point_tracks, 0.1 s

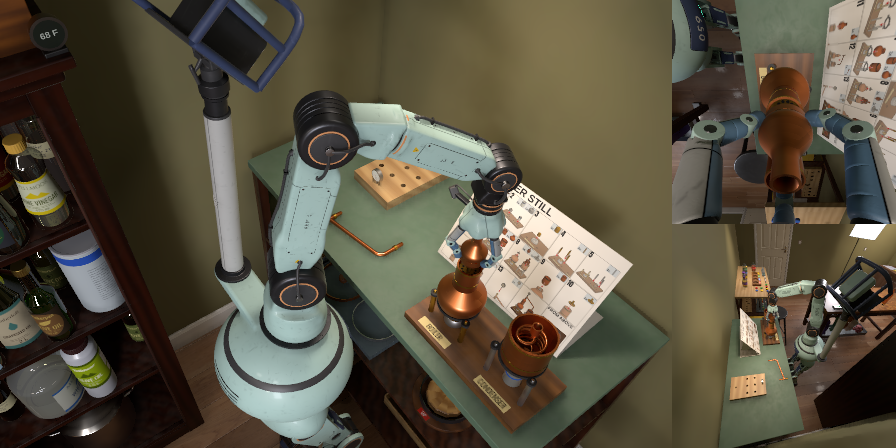R 302 61 1272, -1 66 75, 100 -6 6, 51, tips 0 -32 146, 30 18 147, -29 17 146. Base. Camera 2157, 0 -66 -75
0: (483.2, 214.4, 1.182)
1: (456.5, 251.7, 1.270)
2: (488.1, 249.8, 1.274)
3: (0.000, -0.032, 0.146)
4: (0.030, 0.018, 0.147)
5: (-0.029, 0.017, 0.146)
base: (0.000, 0.000, 0.000)

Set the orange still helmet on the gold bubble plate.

0: (483.6, 216.2, 1.184)
1: (460.6, 253.4, 1.272)
2: (485.6, 251.8, 1.275)
3: (0.000, -0.016, 0.141)
4: (0.009, 0.005, 0.138)
5: (-0.010, 0.006, 0.139)
